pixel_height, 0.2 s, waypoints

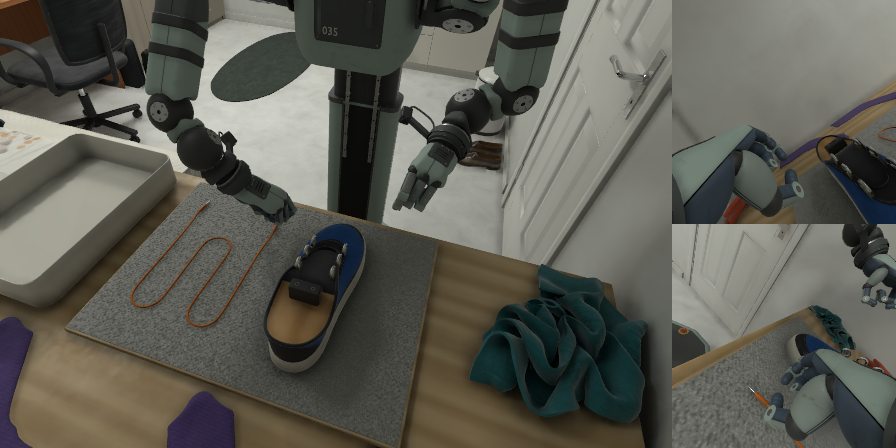R -103 534 546, 4 98 17, 98 0 -22, 6, tips 15 26 90, 15 53 91, 5 36 63, -8 34 56. L 102 393 425, -47 81 -35, 26 51 82, 7, tips 14 -25 90, 15 -54 91, 5 -36 63, -8 -34 56. Base. Camera 582, 2 71 71, 100 -3 0

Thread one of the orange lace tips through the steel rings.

R275223030499500500499t500499500i500500500m500500500r500500499 L394209189500500501501t500500500i500500500m500500500r500500500 B500501500
